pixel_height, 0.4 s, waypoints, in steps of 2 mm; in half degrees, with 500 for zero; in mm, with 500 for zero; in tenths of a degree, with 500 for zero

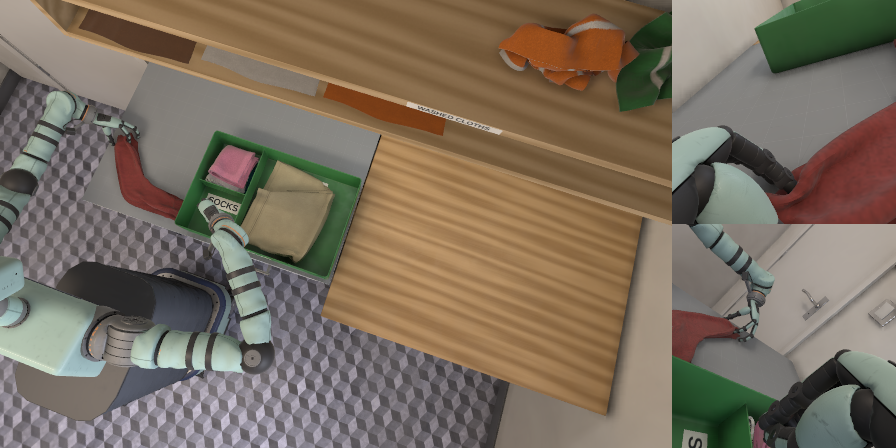R -365 1099 272, -19 95 25, -57 -31 76, 0, tips 12 37 102, 19 42 106, 3 40 105. L -741 1279 571, 15 91 -40, -97 7 -22, 60, tips 13 8 104, 18 -50 106, 4 -79 105. Base. Camera 2073, 0 98 21, 100 0 0

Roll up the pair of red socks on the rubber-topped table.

R210209487t499500500i499499500m500501500 L125140396500500501495t500500499i500509499m499501500 B500500500
